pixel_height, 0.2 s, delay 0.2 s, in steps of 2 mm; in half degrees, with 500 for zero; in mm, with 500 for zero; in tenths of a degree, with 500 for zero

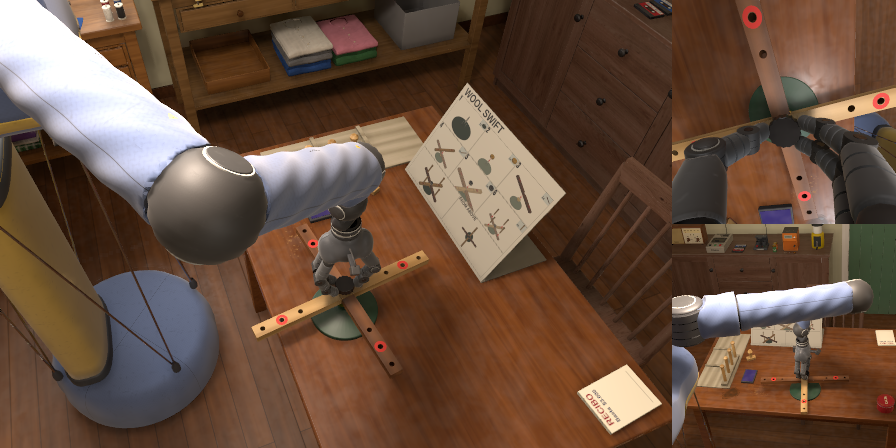R 29 1033 703, 1 100 -1, -99 1 -17, 32, tips 0 -29 176, 15 26 178, -15 25 178. Base. Camera 1917, 1 77 64, 100 -1 0

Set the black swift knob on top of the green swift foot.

R344280442500500500485t500510497i500492498m500493498 B500500500
